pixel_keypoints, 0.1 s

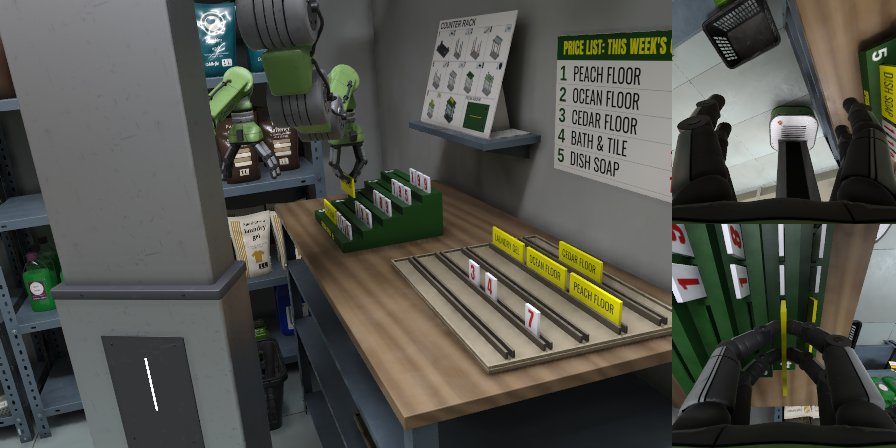R 36 -129 1532, 9 95 30, -96 16 -23, 0, tips 19 -8 146, 18 8 146, -18 8 146, -18 -8 146. L -244 -143 1599, 9 95 31, 98 -2 -21, 126, tips 18 74 147, 18 -74 147, -18 -74 147, -18 74 147. Base. Camera 503, -9 -95 -31

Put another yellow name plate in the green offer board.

R508379508515442509508444509t500517491i500476487m500476486r500524487 L409362500 B500500500
